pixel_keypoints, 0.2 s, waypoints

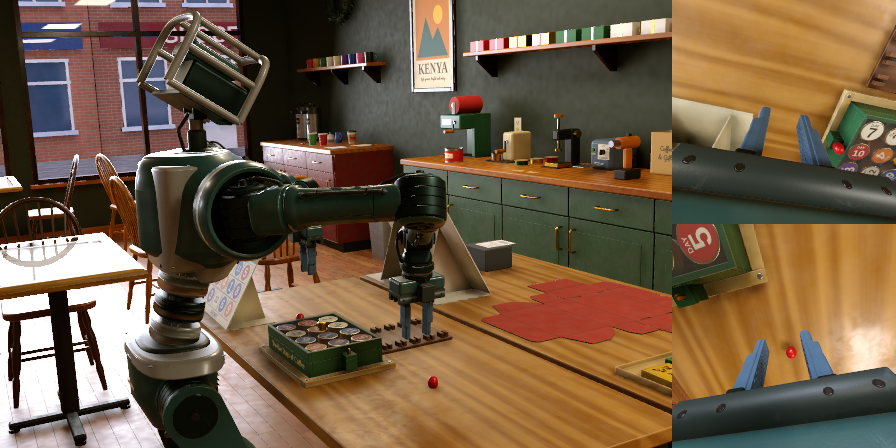R 171 227 1615, 1 97 23, 90 -11 43, 40. L -74 118 2017, 4 98 17, 43 14 -89, 34. Base. Camera 621, -4 -98 -18

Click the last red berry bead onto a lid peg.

R589593479578679476601672477 L470499500 B500500500
